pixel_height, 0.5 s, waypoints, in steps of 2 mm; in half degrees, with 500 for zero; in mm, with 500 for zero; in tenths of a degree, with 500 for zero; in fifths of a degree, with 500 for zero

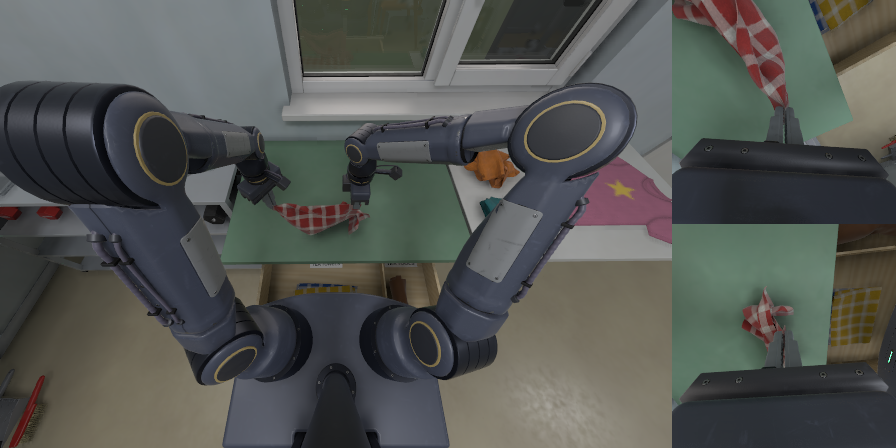R 62 558 389, 0 100 0, 0 0 -100, 2. L -197 555 389, 0 100 1, -58 1 -82, 2. Base. Head 0 60. Camera 1481, 0 87 50, 100 0 0

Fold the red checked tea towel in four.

R359199469500501500499 L269199471500459500499 B499500500
